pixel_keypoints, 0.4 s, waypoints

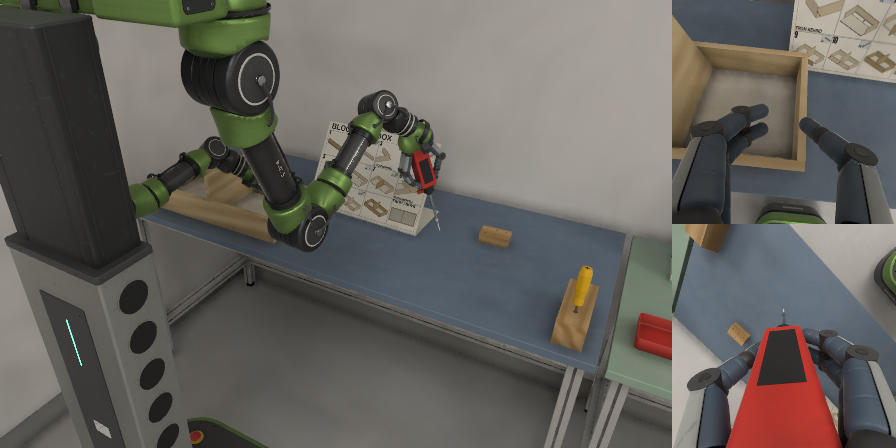R 229 -118 1376, 30 81 50, -91 40 -11, 35, tips 0 -26 144, 12 26 146, -12 26 146. L -209 -116 1666, 33 28 90, 88 25 -40, 34, tips 0 26 145, 12 -25 147, -12 -25 147. Base. Camera 905, -1 -86 -50

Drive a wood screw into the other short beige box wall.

R509418516541456516532473512t500540479i500466485m500466487 L433433522456454523445449520t500500500i500500500m500500500 B500500500
